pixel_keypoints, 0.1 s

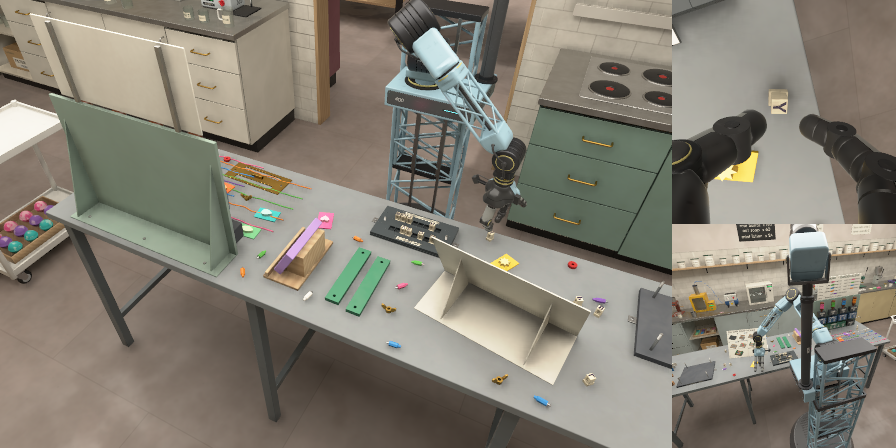R 527 -8 1673, 7 70 71, 72 -53 45, 27, tips 0 -27 176, 30 125 156, 0 23 178, -30 125 157. Base. Camera 1192, -1 -75 -66

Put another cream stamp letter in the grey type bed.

R661465511652508511658499509t500500500i500500500m500500500r500500500 B500500500
